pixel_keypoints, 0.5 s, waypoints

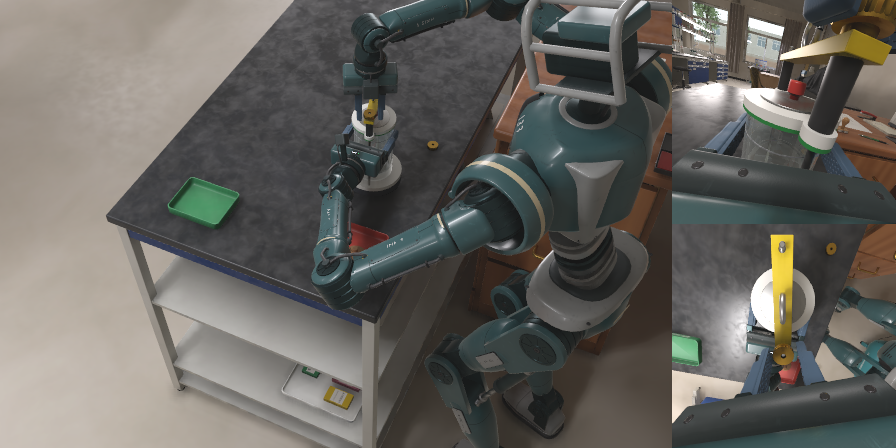R 73 -238 1737, 3 65 76, 100 -3 -1, 34. L 88 -216 1855, 42 -70 57, 91 30 -30, 89. Base. Camera 1415, -3 -65 -76

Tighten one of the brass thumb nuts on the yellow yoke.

R533268500528346491537323510 L516410500557368501518350500 B500500500
